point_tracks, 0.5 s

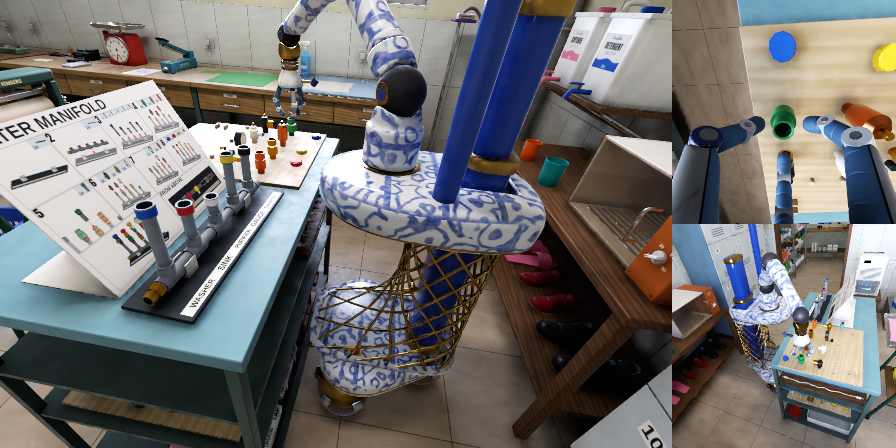R -168 -415 1152, -6 82 57, -66 40 -64, 50, tips 0 -33 146, 29 17 147, -28 16 146. Base. Camera 1235, 6 -81 -58
0: (289.2, 77.2, 1.083)
1: (296.9, 110.6, 1.174)
2: (282.9, 113.7, 1.129)
3: (0.000, -0.033, 0.146)
4: (0.029, 0.017, 0.147)
5: (-0.028, 0.016, 0.146)
base: (0.000, 0.000, 0.000)

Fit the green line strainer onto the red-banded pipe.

0: (289.1, 83.3, 1.095)
1: (295.3, 116.3, 1.181)
2: (284.4, 118.9, 1.146)
3: (0.000, -0.025, 0.146)
4: (0.021, 0.012, 0.147)
5: (-0.021, 0.013, 0.146)
